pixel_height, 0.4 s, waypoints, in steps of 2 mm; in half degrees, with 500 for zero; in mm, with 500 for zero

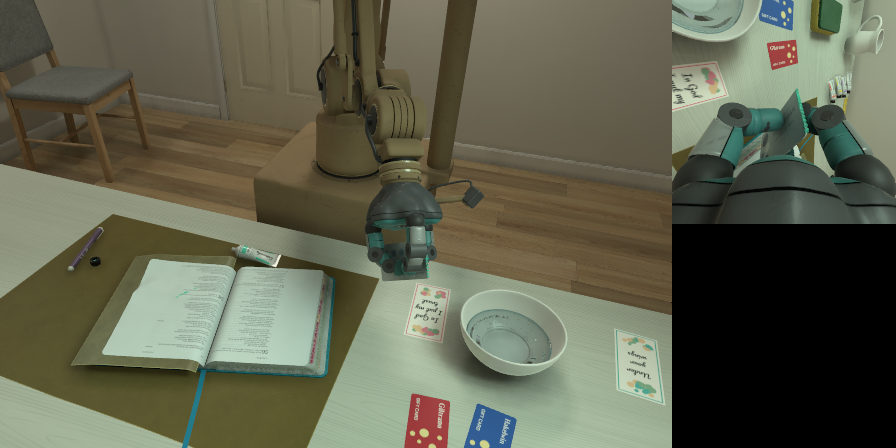R 105 444 525, 6 73 -68, -76 -41 -51, 2, tips 0 -12 109, 9 5 110, -10 6 110. Camera 1343, 1 57 82, 100 -1 0

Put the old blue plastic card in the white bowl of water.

R478283446507493486498t500502499i495498495m505498495
